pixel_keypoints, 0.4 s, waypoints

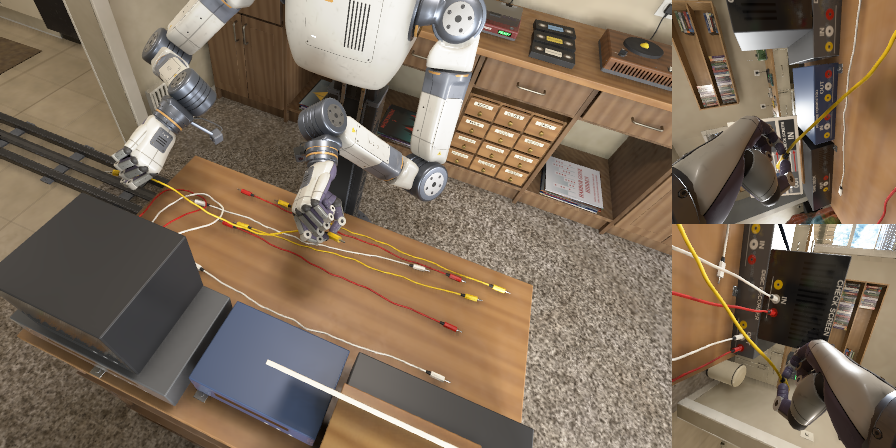R -436 -99 771, -88 39 28, 17 80 -58, 2, tips 18 35 106, 18 57 108, 6 45 63, -10 43 56, -22 42 51. L -6 28 702, 51 85 15, 70 -51 50, 2, tips 18 -34 106, 18 -57 108, 6 -46 62, -10 -43 56, -22 -42 51. Camera 1572, 10 -60 -79

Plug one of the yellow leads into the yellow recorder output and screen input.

R295363525252402515252409520t500506497i501494496m500500500r500500500l501499500 L417415514445502505437508511t500492496i501507496m500500500r500500500l500500500
